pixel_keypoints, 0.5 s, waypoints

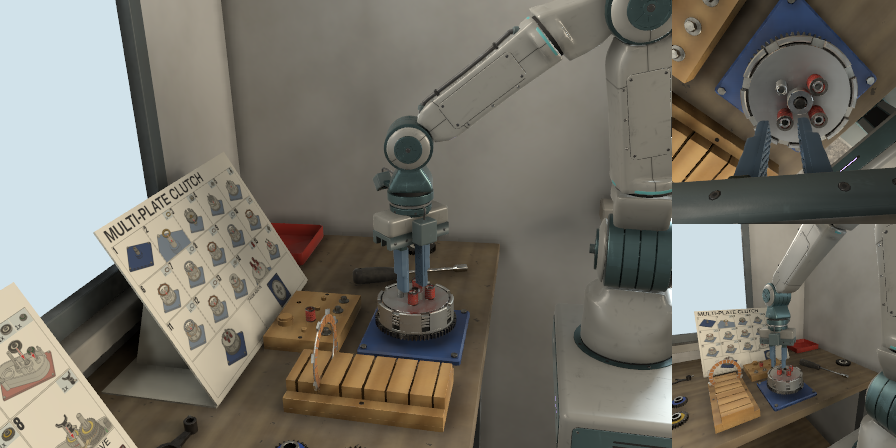R 121 90 1075, 6 93 36, 86 -23 45, 25. Base. Camera 1402, -6 -93 -35

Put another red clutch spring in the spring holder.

R574491505 B500500500
